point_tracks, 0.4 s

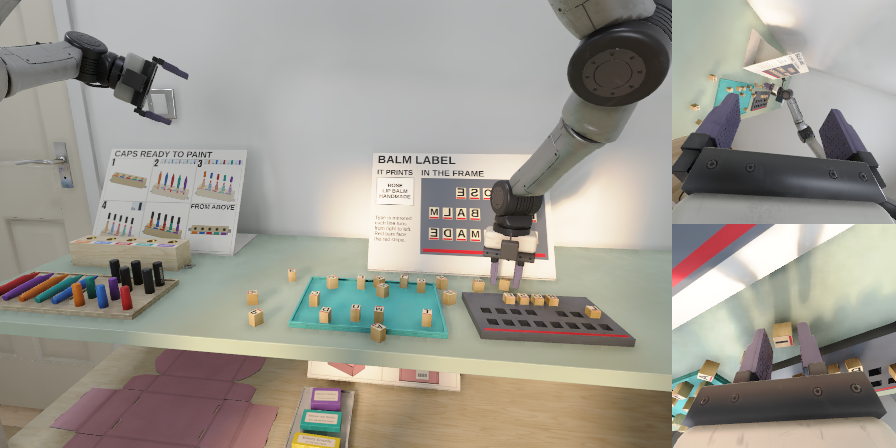R 356 114 797, 0 96 27, 91 11 -39, 32. L -350 -273 819, 85 32 41, 40 -91 -13, 94. Base. Camera 1151, 0 -96 -27
0: (511.1, 222.4, 0.764)
1: (490.8, 275.3, 0.807)
2: (517.6, 279.4, 0.786)
10: (112.3, 69.8, 0.770)
11: (182.4, 71.7, 0.812)
12: (163.9, 121.7, 0.826)
base: (0.000, 0.000, 0.000)

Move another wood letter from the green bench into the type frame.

0: (511.1, 222.3, 0.764)
1: (498.7, 276.4, 0.801)
2: (509.3, 278.0, 0.792)
